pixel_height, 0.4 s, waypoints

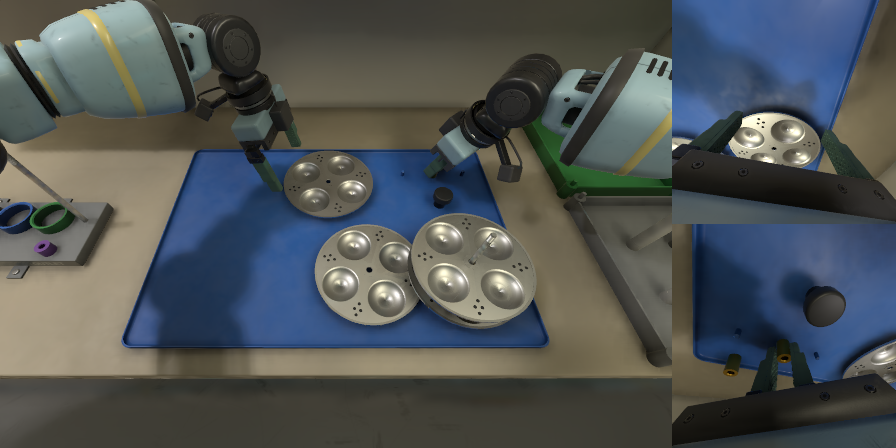R 195 413 416, -23 93 28, -77 0 -64, 18. L -95 391 409, 25 97 -5, 21 0 98, 110. Base. Head 0 56. Camera 441, 0 83 56, 100 0 0

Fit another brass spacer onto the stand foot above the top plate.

R437159047500500500492 L284161050499500499500 B500500500
